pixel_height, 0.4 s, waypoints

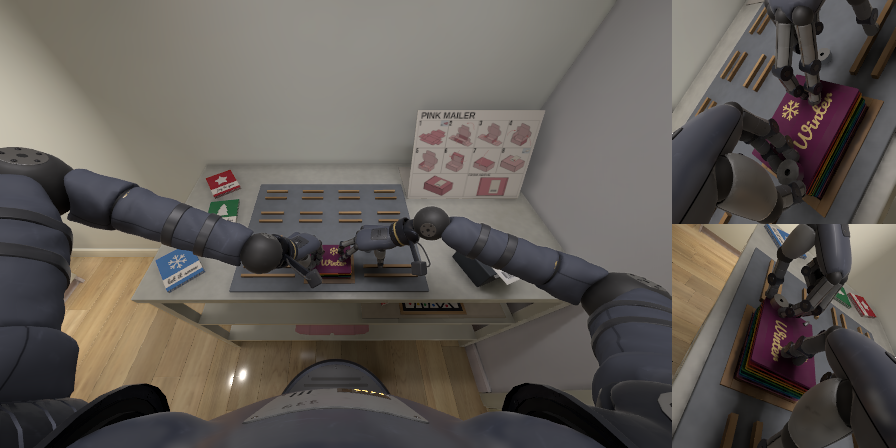R 71 555 306, -15 99 3, -97 -15 17, 96, tips 16 -9 124, 24 102 126, 6 102 125, -10 40 66, -21 39 59. L -68 547 288, -1 100 0, -53 -1 -85, 16, tips 17 -31 124, 25 -63 125, 5 -62 124, -10 -43 56, -22 -42 51. Base. Head 0 52. Camera 616, 0 79 61, 100 0 0

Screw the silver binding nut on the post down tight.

R361259058499500499498t500500500i500500500m500497500r500500500l500500500 L310263069500511499485t496471488i497515494m500510495r500501500l501500500 B500500500 E500499
